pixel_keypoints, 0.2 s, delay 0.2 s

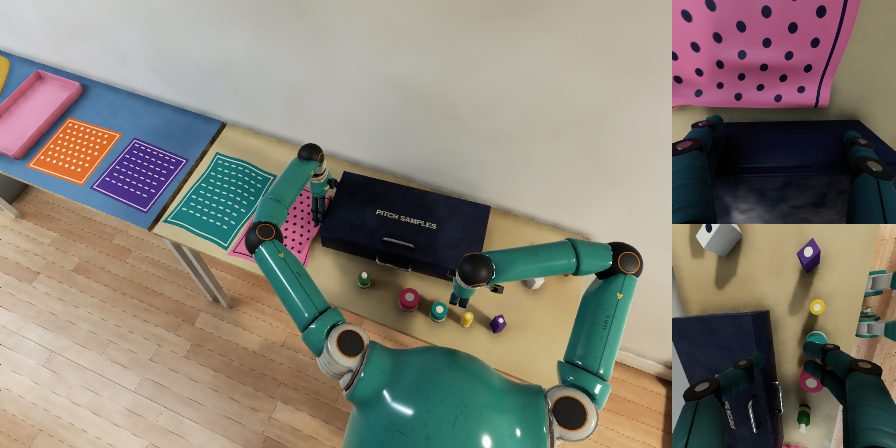R 325 159 1228, 13 26 96, -31 93 -21, 41, tips 0 -30 146, 12 29 147, -12 29 147. L -23 -63 1506, 20 53 82, 38 -82 44, 126, tips 0 75 146, 12 -74 146, -12 -74 146. Base. Camera 1329, -4 -50 -87

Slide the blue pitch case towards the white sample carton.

R649578474649555471642585485t500503500i500497499m500497499 L498437496516445495496499497t500499500m500500501 B500500500
